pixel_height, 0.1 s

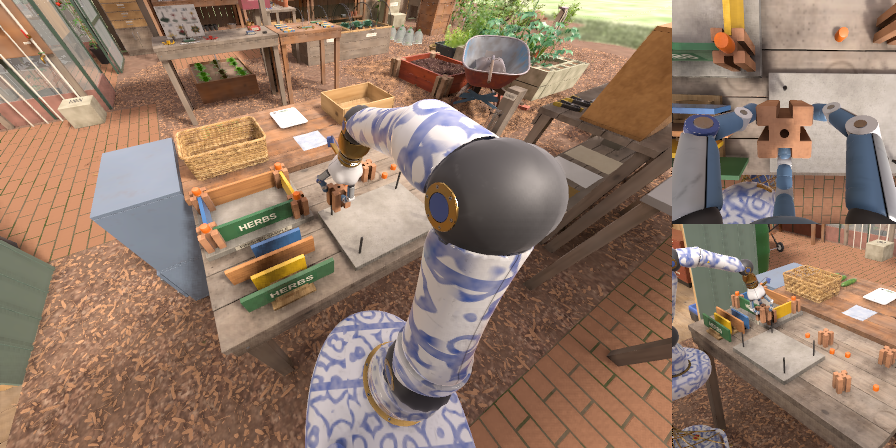R 8 457 513, -16 94 29, 99 17 2, 52, tips 0 -38 146, 33 20 146, -22 13 144. Base. Camera 643, 0 77 64, 100 0 0

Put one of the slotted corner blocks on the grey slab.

R336187185499500500484t501523492i478472487m503499499
